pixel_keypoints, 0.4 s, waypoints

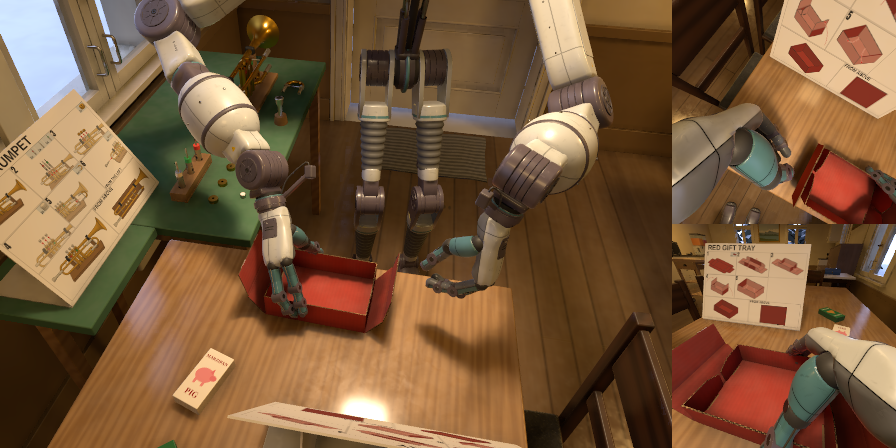R -57 121 1037, 47 72 51, -24 65 -72, 119, tips 20 -27 146, 30 136 151, 6 132 154. L 185 93 943, -71 26 65, -38 -92 -5, 12, tips 21 -42 153, 30 -74 154, 6 -74 154. Camera 1591, 1 -72 -69

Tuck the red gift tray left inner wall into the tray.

R443531509481551510464627513t495546510i497464508m502478501 L651573547588582523594599529t499501500i500500500m500500499
